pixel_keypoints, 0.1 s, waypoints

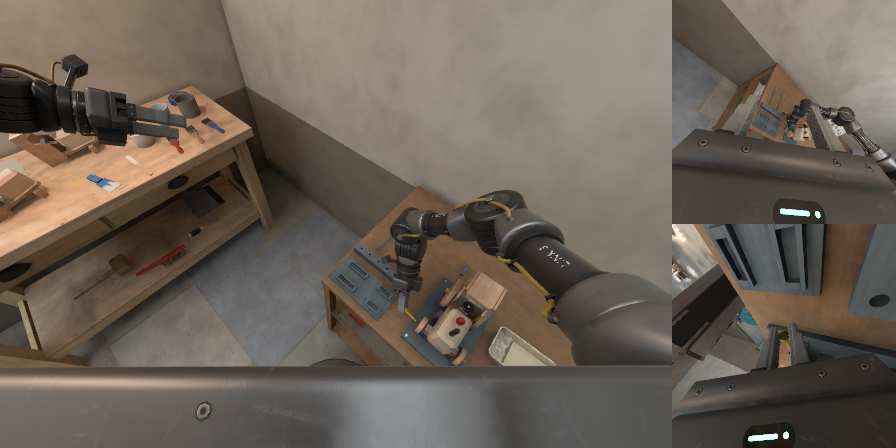R 215 263 787, -3 95 30, 60 -23 76, 14. L -317 -190 485, 75 -7 66, 66 0 -75, 70. Base. Head 0 55. Camera 1622, 0 -57 -82

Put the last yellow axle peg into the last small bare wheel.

R571572498565625502569619493 L254334499 B500500500 E497499
